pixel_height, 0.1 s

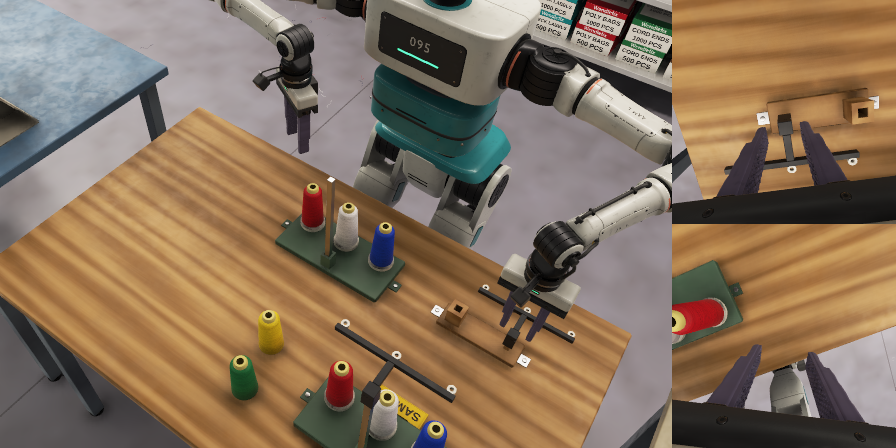R -59 986 1092, 0 100 0, -42 0 91, 60. L 388 1044 629, 0 100 0, -82 0 57, 44. Base. Camera 1144, 2 76 64, 100 -3 0

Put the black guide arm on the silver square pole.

R297137158500500500500 L517325099500500500500 B500500500
